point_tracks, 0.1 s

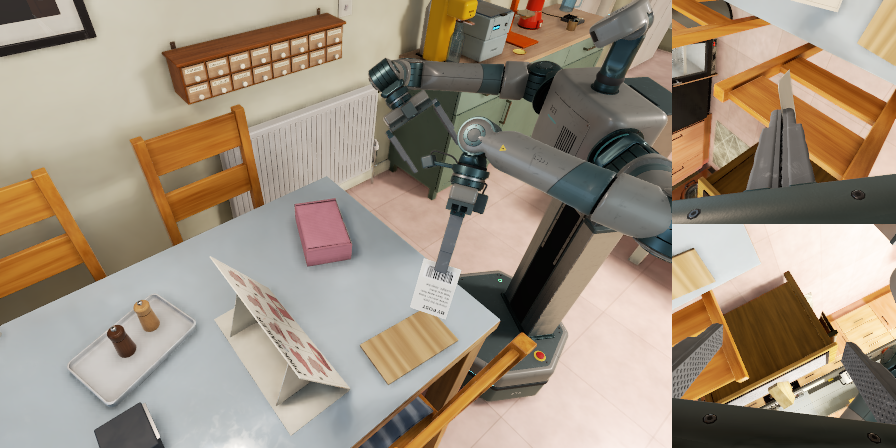R 276 -192 1154, 56 83 8, 83 -54 -14, 128. L 212 84 832, -24 95 19, 31 -11 95, 0. Base. Camera 1100, 2 -71 -70
0: (410.7, 117.3, 1.144)
1: (411.5, 168.8, 1.164)
2: (457.3, 138.6, 1.143)
10: (458.2, 207.5, 0.810)
11: (441.2, 264.0, 0.842)
12: (440.5, 266.1, 0.823)
base: (0.000, 0.000, 0.000)

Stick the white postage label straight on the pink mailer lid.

0: (411.8, 117.3, 1.142)
1: (412.5, 168.9, 1.162)
2: (458.4, 138.7, 1.141)
10: (459.8, 208.0, 0.808)
11: (442.6, 264.6, 0.840)
12: (442.0, 266.7, 0.821)
base: (0.042, -0.031, 0.000)
